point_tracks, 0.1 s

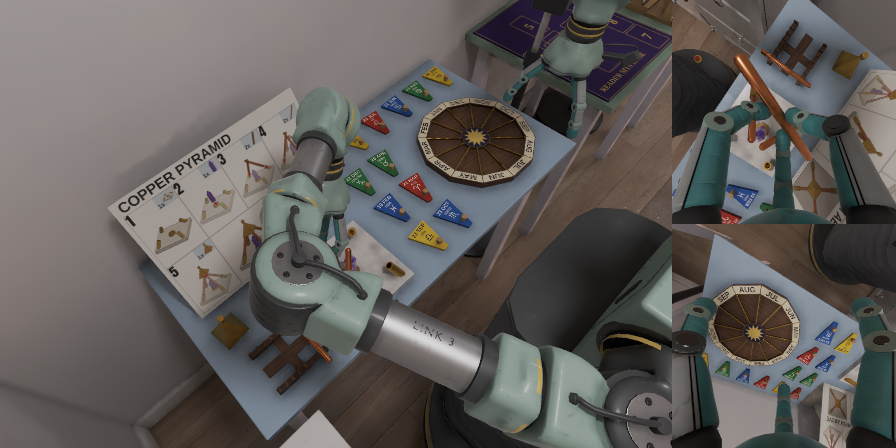R 423 -239 865, 7 53 84, -74 59 -31, 142, tips 0 -82 147, 71 41 147, -71 41 147. L -33 44 780, -9 84 54, -94 10 -31, 21, tips 0 10 146, 19 -12 146, -19 -13 147. Base. Camera 876, -7 -53 -84
0: (574.9, 47.5, 0.764)
1: (574.8, 80.5, 0.890)
2: (526.0, 122.4, 0.840)
3: (0.000, -0.082, 0.147)
4: (0.071, 0.041, 0.147)
5: (-0.071, 0.041, 0.147)
10: (321.4, 188.0, 0.715)
11: (305.1, 249.4, 0.773)
12: (327.6, 246.7, 0.786)
13: (0.000, 0.010, 0.146)
14: (0.019, -0.012, 0.146)
15: (-0.019, -0.013, 0.147)
base: (0.000, 0.000, 0.000)

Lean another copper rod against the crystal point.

0: (575.1, 47.5, 0.764)
1: (574.9, 80.5, 0.891)
2: (526.1, 122.3, 0.840)
10: (340.3, 167.3, 0.745)
11: (320.4, 229.7, 0.791)
12: (334.7, 230.9, 0.798)
13: (0.000, -0.002, 0.140)
14: (0.019, -0.004, 0.145)
15: (-0.018, -0.004, 0.144)
